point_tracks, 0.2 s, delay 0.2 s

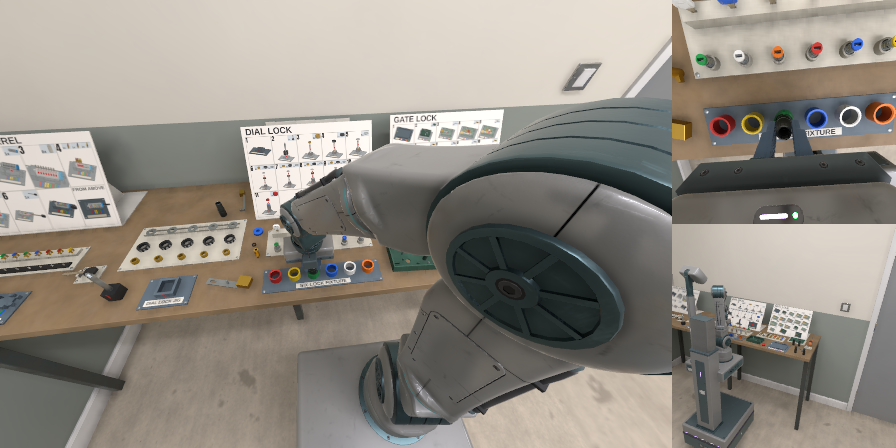R -64 112 599, -2 58 81, 99 -9 9, 21. Base. Head -7 46. Camera 562, 0 -69 -72
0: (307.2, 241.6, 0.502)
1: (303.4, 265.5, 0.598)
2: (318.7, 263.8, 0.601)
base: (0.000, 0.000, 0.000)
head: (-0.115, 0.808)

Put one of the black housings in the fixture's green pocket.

0: (307.5, 244.0, 0.508)
1: (307.5, 266.9, 0.604)
2: (315.0, 266.1, 0.606)
head: (-0.114, 0.808)
